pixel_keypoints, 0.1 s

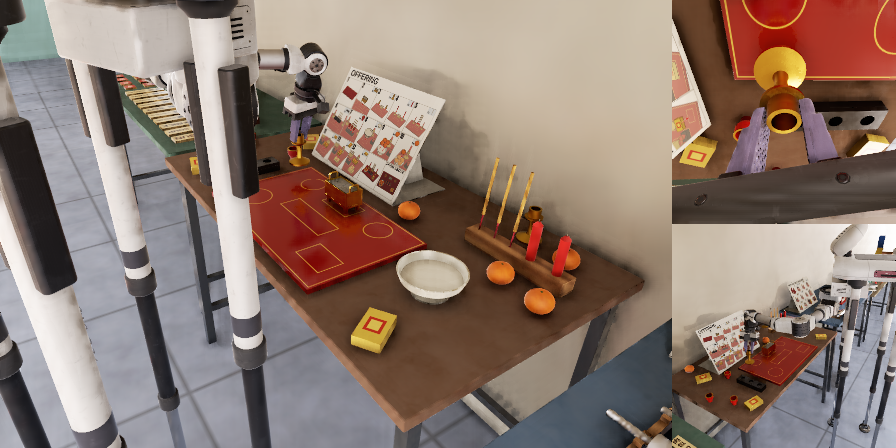R -104 -247 1407, -20 75 63, -67 37 -65, 29. Base. Camera 631, 1 -87 -50

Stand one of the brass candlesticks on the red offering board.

R481320477475378472471380485 B500500500
